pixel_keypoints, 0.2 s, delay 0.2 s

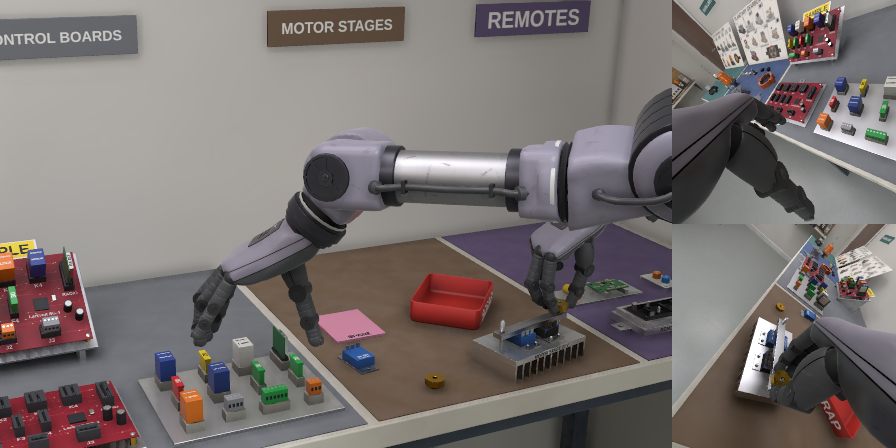R 323 111 1408, -1 94 33, -93 11 -34, 17, tips 14 29 125, 22 61 126, 5 62 125, -12 42 56, -28 40 51. L -80 116 1061, -2 95 32, 99 7 -15, 96, tips 15 12 123, 26 -105 124, 5 -106 125, -16 -106 122, -40 -102 103. Base. Camera 1483, 2 -95 -32

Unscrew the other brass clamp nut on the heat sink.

R729494501722608503720617497t503521494i499488496m500493497r500500500l500499501 L425502500 B500500500
